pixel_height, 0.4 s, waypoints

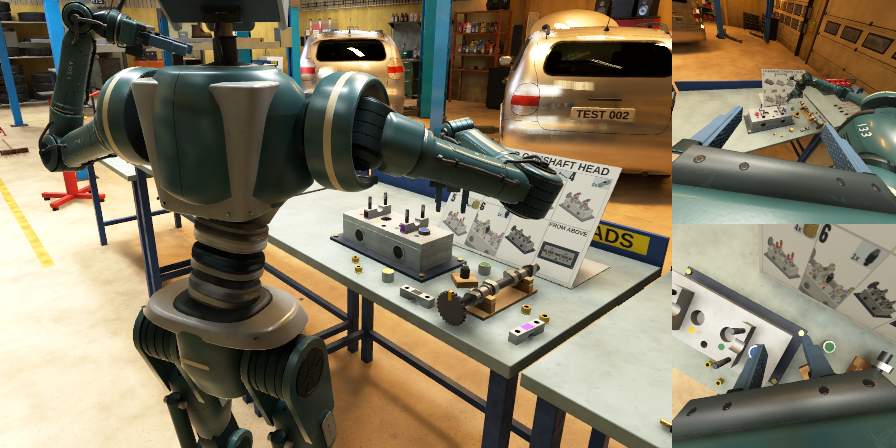R 281 396 1183, 6 94 34, 98 1 -19, 48. L -330 23 1158, 94 31 16, 17 0 -99, 110. Base. Camera 554, 0 35 94, 100 1 0

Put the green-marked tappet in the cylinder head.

R483240089499545500500
